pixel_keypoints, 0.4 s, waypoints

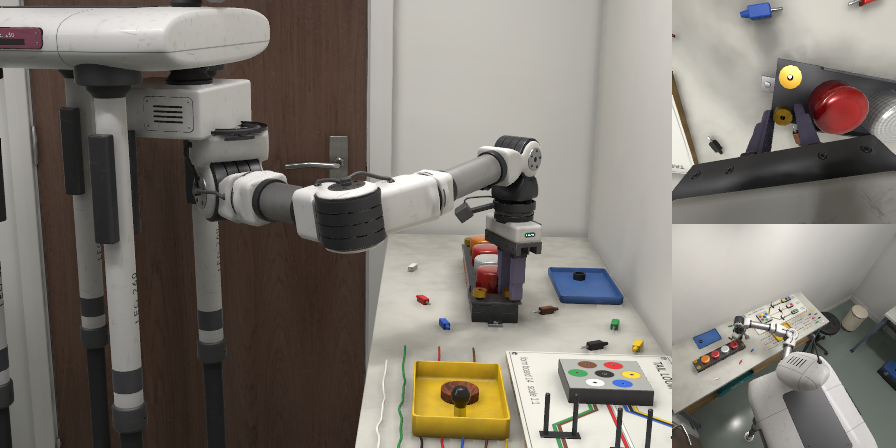R 291 109 1547, 0 97 23, -30 -22 93, 30. Base. Camera 1389, 0 -97 -24

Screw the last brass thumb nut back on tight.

R675491500670598509673593491
